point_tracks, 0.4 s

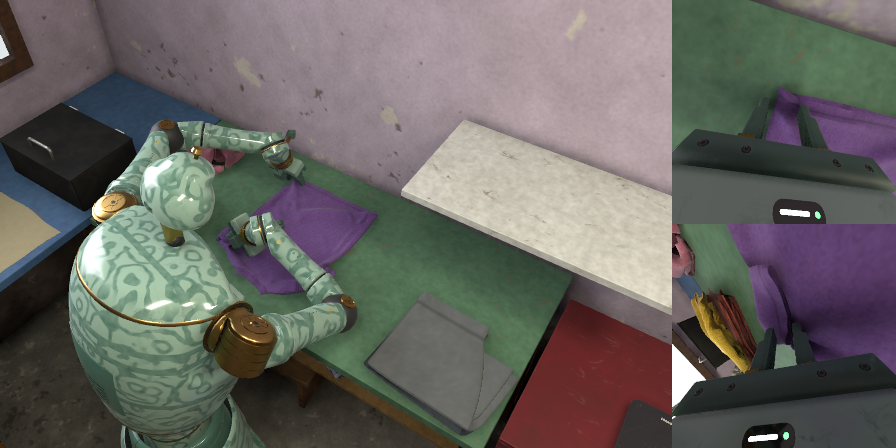R -288 45 1719, -51 15 85, 49 86 14, 23. L -127 -141 1905, 24 39 89, 83 39 -39, 40. Base. Camera 1296, 0 -69 -72
0: (249.6, 233.2, 1.617)
1: (229.0, 232.4, 1.716)
2: (236.9, 245.6, 1.722)
10: (282.1, 159.6, 1.798)
11: (302.0, 181.6, 1.893)
12: (286.6, 174.6, 1.916)
base: (0.000, 0.000, 0.000)

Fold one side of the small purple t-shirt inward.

0: (249.1, 233.6, 1.619)
1: (229.9, 235.0, 1.719)
2: (235.1, 243.5, 1.723)
10: (282.1, 159.5, 1.797)
11: (301.9, 181.5, 1.892)
12: (286.6, 174.5, 1.916)
